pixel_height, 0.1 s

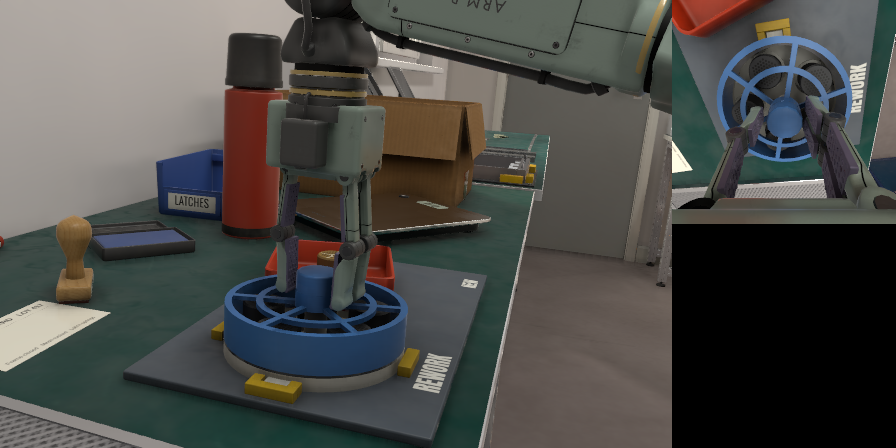R -6 171 535, 0 100 0, 90 0 -44, 47. Camera 247, 1 23 97, 100 -6 0

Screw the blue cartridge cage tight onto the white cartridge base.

R317275076500445500500
